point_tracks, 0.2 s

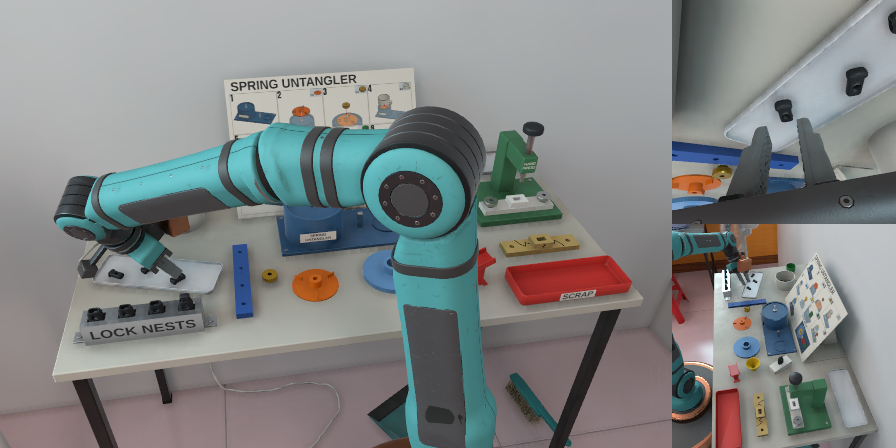R -312 81 1096, 32 47 82, -75 -39 53, 25. Base. Camera 771, 0 -80 -60
0: (128.7, 237.4, 0.998)
1: (175.3, 271.8, 1.084)
2: (160.8, 261.4, 1.108)
base: (0.000, 0.000, 0.000)

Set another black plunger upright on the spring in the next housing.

0: (125.2, 240.1, 1.001)
1: (174.4, 272.0, 1.087)
2: (160.7, 261.1, 1.111)
